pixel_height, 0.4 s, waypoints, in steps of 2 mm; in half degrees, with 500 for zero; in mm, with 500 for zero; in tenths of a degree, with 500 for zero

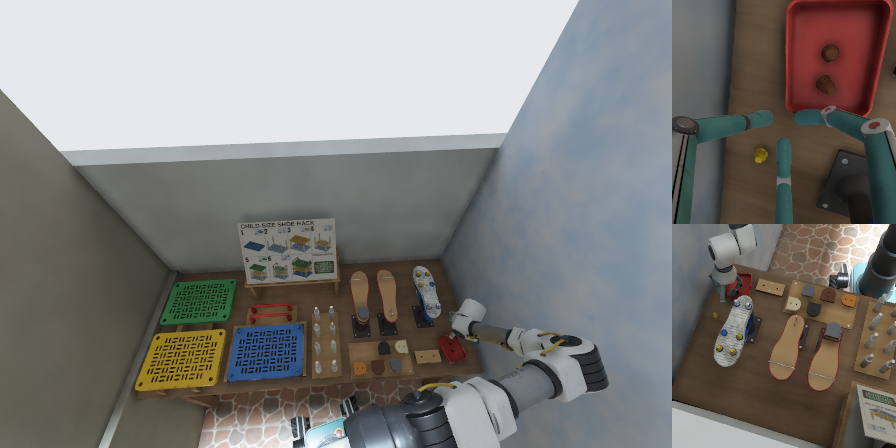R 548 1221 408, 16 98 10, -96 13 25, 25, tips 0 -19 199, 16 9 200, -17 9 199. Base. Camera 2033, 0 75 66, 100 1 0

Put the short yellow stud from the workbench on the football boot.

R453313402494569521501t500500500i500500500m500500500 B500500500
